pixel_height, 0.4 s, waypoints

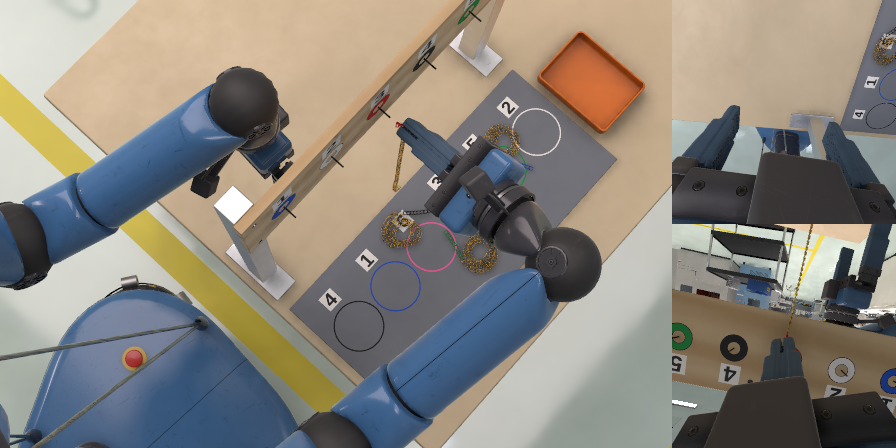R 91 1098 305, -64 32 70, -59 38 -71, 1. L -94 1298 333, 0 100 0, 67 0 -74, 94. Camera 1480, 0 98 18, 100 0 0

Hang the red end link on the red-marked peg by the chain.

R405126383500500500502 L257153181
